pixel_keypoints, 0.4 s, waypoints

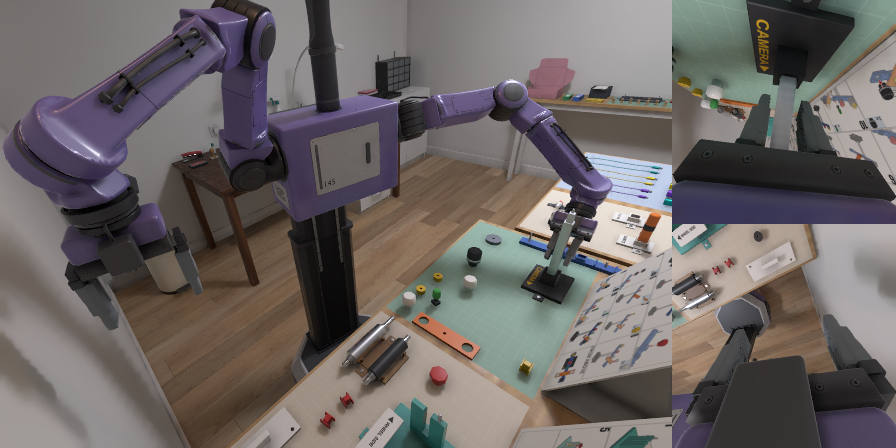R -242 100 422, 10 84 53, -86 34 -38, 94. L 602 92 858, -44 90 -2, 69 33 -65, 34. Base. Camera 682, -10 -84 -53

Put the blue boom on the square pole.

R276498502 L744461503742528502716517504 B500500500
